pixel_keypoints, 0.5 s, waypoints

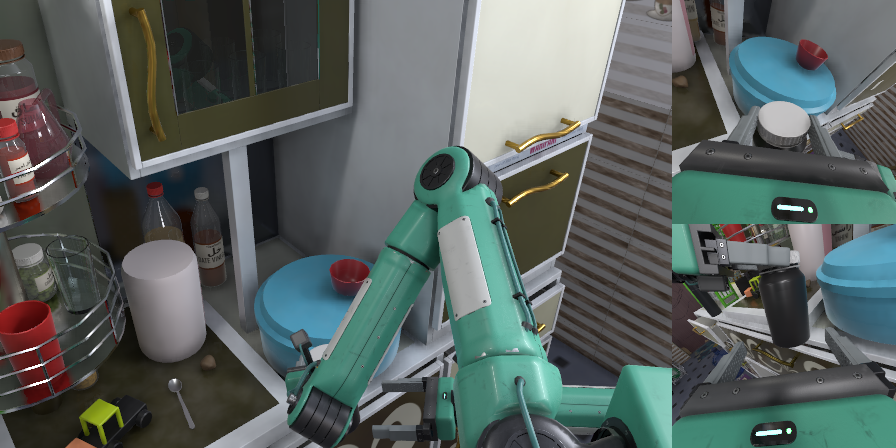R 85 321 1052, -96 8 25, 20 -38 90, 110. L -18 233 1044, 2 -15 99, 99 -17 -4, 66. Camera 898, 0 -85 -53

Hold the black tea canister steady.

R610777508536812507547740506 L491750506517701504474711506
